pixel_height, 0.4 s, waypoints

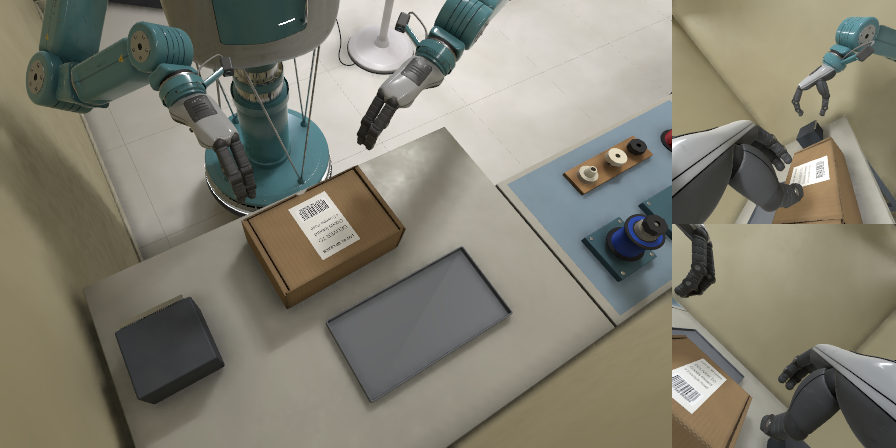R -109 553 351, 28 83 -48, 45 -56 -70, 49, tips 15 15 124, 21 79 125, 4 79 125. L 95 554 457, -35 88 -31, 47 45 76, 30, tips 15 -24 124, 21 -69 126, 5 -69 125. Base. Camera 742, 6 88 46, 100 -7 0

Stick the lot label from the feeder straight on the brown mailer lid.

done
